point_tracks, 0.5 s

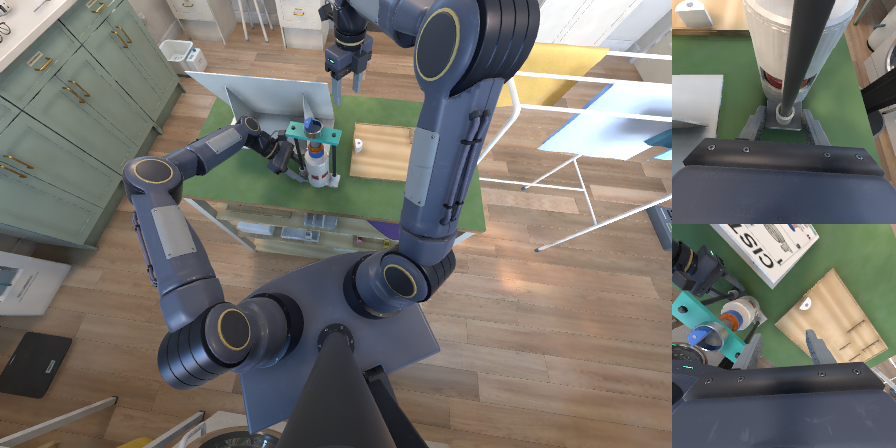R 29 -354 606, -1 38 92, 73 -63 27, 62. L -120 -187 814, 69 43 59, -24 90 -38, 51. Base. Camera 698, 0 -38 -92
0: (348.7, 42.1, 0.495)
1: (334.9, 99.5, 0.595)
2: (356.5, 85.0, 0.617)
10: (273.8, 151.1, 0.743)
11: (299.0, 179.5, 0.800)
12: (304.7, 163.6, 0.827)
base: (0.000, 0.000, 0.000)

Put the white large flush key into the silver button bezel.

0: (362.2, 52.9, 0.543)
1: (351.8, 106.7, 0.640)
2: (362.9, 88.7, 0.668)
10: (274.1, 151.3, 0.744)
11: (299.5, 178.6, 0.804)
12: (304.4, 164.9, 0.827)
